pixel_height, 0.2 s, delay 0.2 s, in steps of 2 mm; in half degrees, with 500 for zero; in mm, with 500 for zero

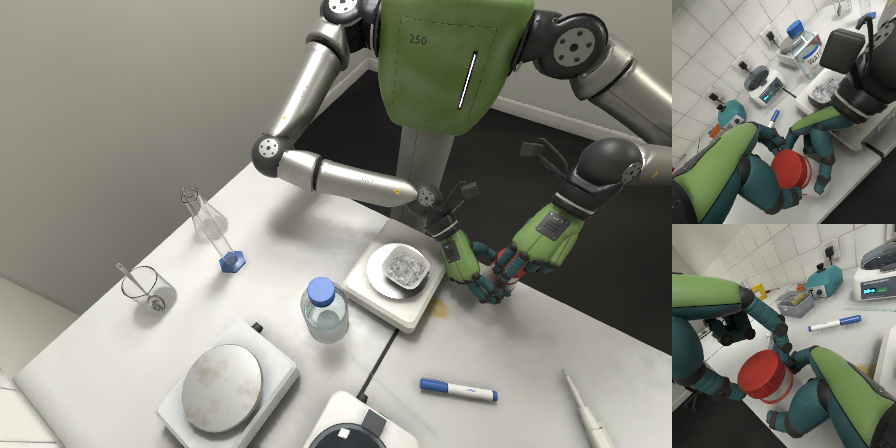R 301 631 294, 85 50 -15, -22 8 -97, 53, tips 15 14 124, 23 80 126, 6 84 125, -11 43 56, -22 42 51. L 301 569 295, 0 100 0, 73 0 68, 48, tips 15 -13 124, 23 -77 125, 6 -77 125, -10 -43 56, -22 -41 51. Camera 1593, -4 82 57, 100 5 0

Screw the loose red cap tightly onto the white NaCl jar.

R500276481500500500485t502530493i499484498m500485497r500500500l500500500 L511262513500500500485t502475495i499512498m501512497r500500500l500500500
